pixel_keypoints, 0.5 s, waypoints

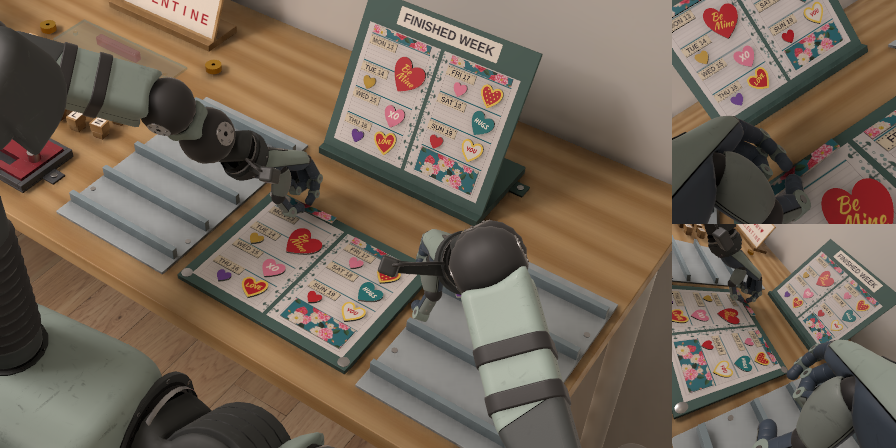R 90 76 1185, -31 65 69, 10 -70 71, 29, tips 12 11 91, 13 68 92, 5 37 62, -8 34 55. L -41 -22 1442, 31 81 50, -58 57 -58, 2, tips 16 -27 91, 16 -46 92, 6 -37 57, -8 -35 51. Base. Camera 1011, 0 -71 -70

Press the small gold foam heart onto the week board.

R619495500t500500500i500500500m500500499r500500500 L441371506466486506473476504t501497499i500503499m500500500r500500500 B500500500
